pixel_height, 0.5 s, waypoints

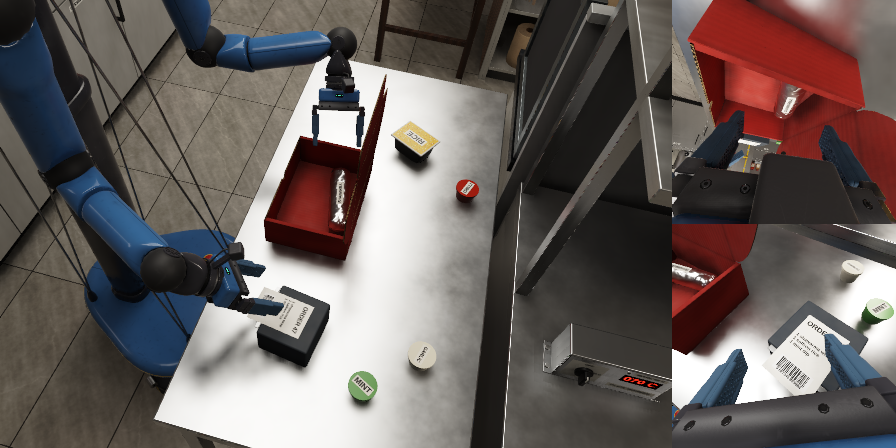R -83 950 527, 74 64 21, 41 -17 -90, 94. L 58 935 929, 1 77 -63, 100 0 1, 94. Base. Camera 1067, 5 81 59, 100 -6 0

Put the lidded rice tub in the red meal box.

R265288117 L358112133509464502500 B500500500
